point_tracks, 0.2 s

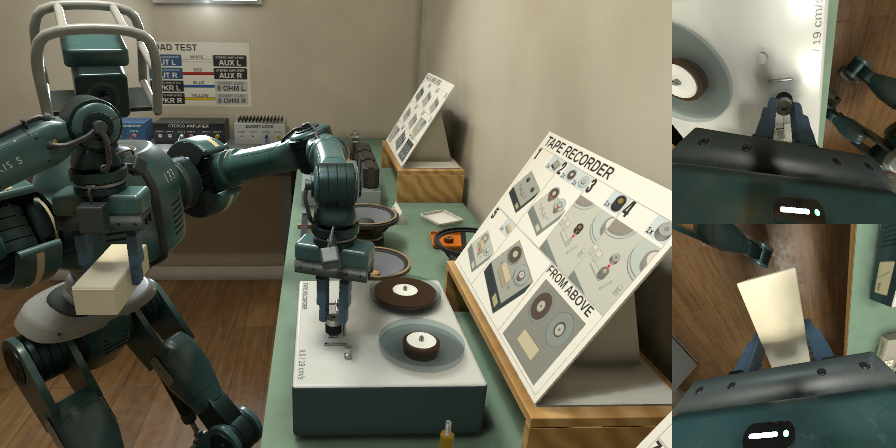R -304 69 740, -1 93 36, 100 0 3, 51. L -3 140 837, -2 94 35, -95 -12 27, 20. Base. Camera 561, 1 -93 -35
0: (100.3, 189.8, 0.697)
1: (86.7, 273.6, 0.739)
2: (139.3, 273.4, 0.741)
10: (333.9, 241.6, 0.794)
11: (320.4, 310.9, 0.842)
12: (345.2, 315.2, 0.831)
base: (0.000, 0.000, 0.000)

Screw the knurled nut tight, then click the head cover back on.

0: (100.5, 189.7, 0.697)
1: (90.5, 273.6, 0.739)
2: (135.8, 273.4, 0.741)
10: (334.8, 241.8, 0.794)
11: (328.9, 310.9, 0.843)
12: (338.4, 315.7, 0.830)
